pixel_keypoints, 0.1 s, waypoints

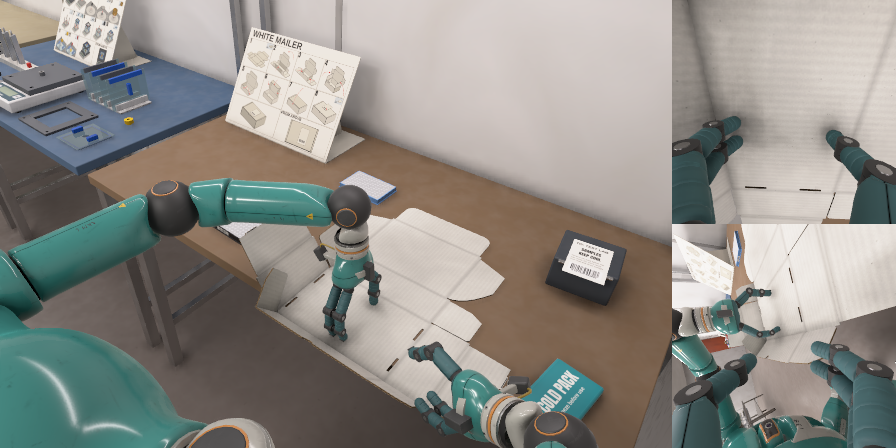R 127 225 732, -46 -4 89, 26 95 17, 59, tips 0 -39 146, 12 37 146, -12 37 146. L 38 170 945, 7 84 53, 63 -45 63, 93, tips 0 56 146, 12 -55 147, -12 -54 146. Base. Camera 1577, 1 -80 -60

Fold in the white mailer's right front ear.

R632818530569729521581802526t500499500i500500500m500500500 L516564509536617505501664509t500498501i500502501m500500500 B500500500
